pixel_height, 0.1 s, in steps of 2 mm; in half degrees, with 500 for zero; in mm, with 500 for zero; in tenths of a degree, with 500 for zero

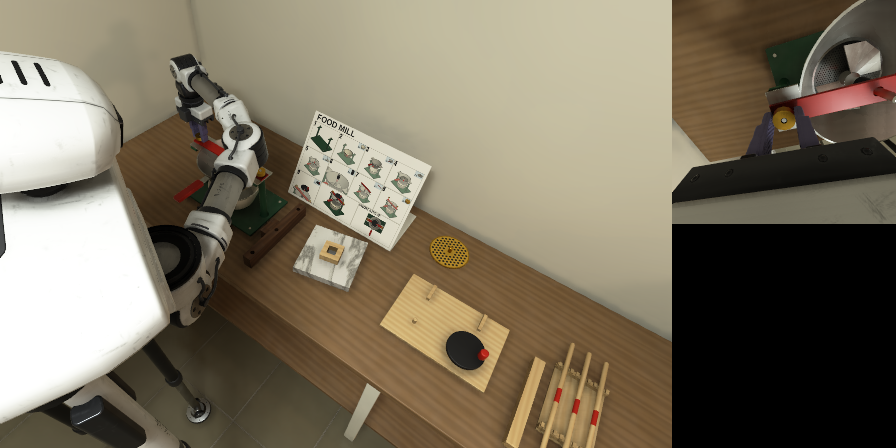R -363 798 997, -1 100 0, 80 1 -60, 29. Base. Camera 1786, 6 77 64, 100 -8 0

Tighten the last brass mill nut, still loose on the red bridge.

R199134494500554500471 B500500500
